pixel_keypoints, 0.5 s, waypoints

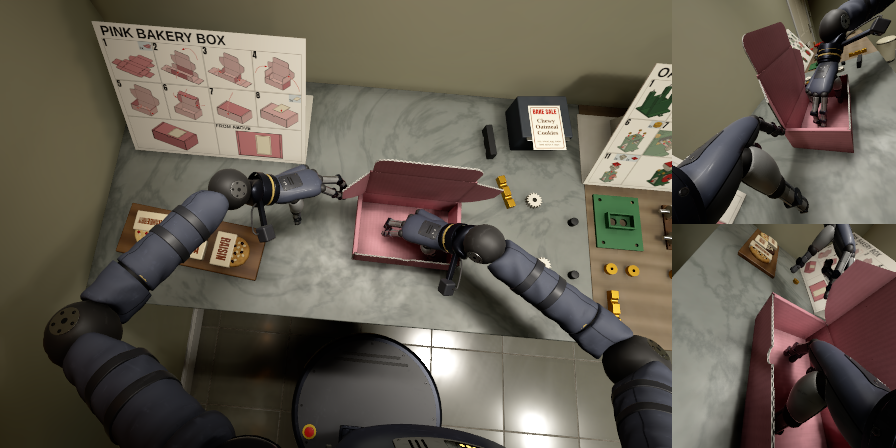R 168 44 955, -3 24 97, -86 -50 9, 96, tips 15 -9 123, 23 106 124, 6 103 126, -10 41 66, -21 40 59. L -33 -38 886, 30 34 89, -85 52 9, 96, tips 15 12 123, 21 -100 126, 7 -106 125, -10 -40 66, -21 -39 59. Base. Camera 947, 1 -26 -97

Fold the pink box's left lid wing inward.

R582511513592547509551512512t500501500i500500501m500505501r500500500l499500499 L486466494493528484527466496t500500500i504489496m500501500r500500499l500500500 B500500500
